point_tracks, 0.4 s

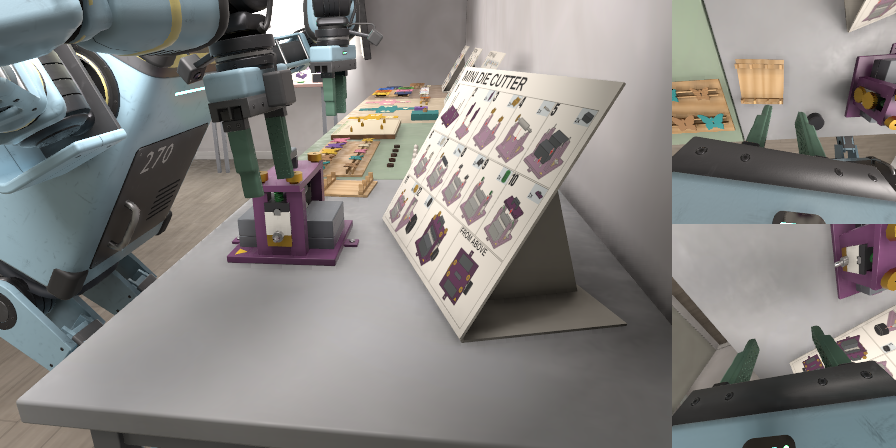R -77 -54 594, 16 94 29, 31 -33 89, 74. L 0 -235 1050, 5 94 33, -46 31 -83, 34. Base. Camera 311, -4 -94 -33
0: (246.0, 68.6, 0.560)
1: (249.5, 186.6, 0.552)
2: (284.7, 166.6, 0.636)
10: (332.3, 45.1, 1.010)
11: (328.9, 109.1, 1.027)
12: (341.0, 105.8, 1.072)
base: (0.000, 0.000, 0.000)

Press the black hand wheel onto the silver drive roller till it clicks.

0: (245.4, 68.2, 0.560)
1: (248.9, 186.2, 0.553)
2: (284.1, 166.3, 0.636)
10: (331.9, 45.0, 1.011)
11: (328.6, 109.0, 1.028)
12: (340.6, 105.7, 1.073)
base: (-0.028, 0.031, -0.001)
